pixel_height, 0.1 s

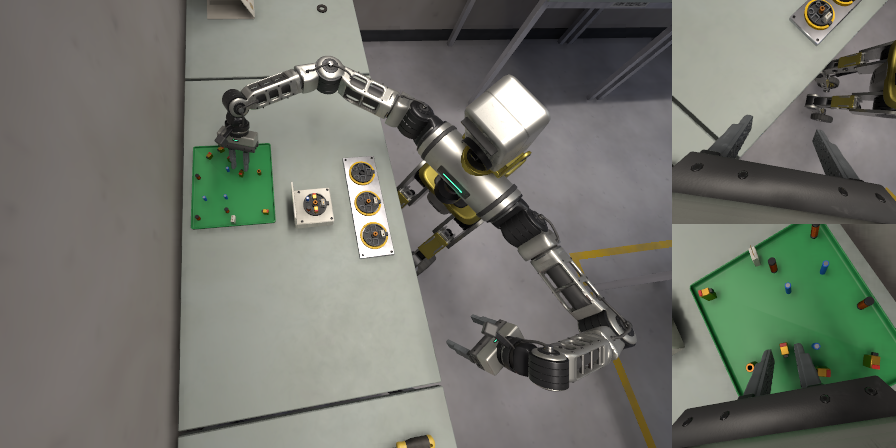R -219 905 524, -7 90 -42, -99 0 16, 29. L 404 776 12, -27 91 32, 77 0 64, 84. Base. Camera 953, 10 93 34, 99 -10 0

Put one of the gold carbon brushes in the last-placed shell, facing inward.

R239166046 L464331177 B500500500
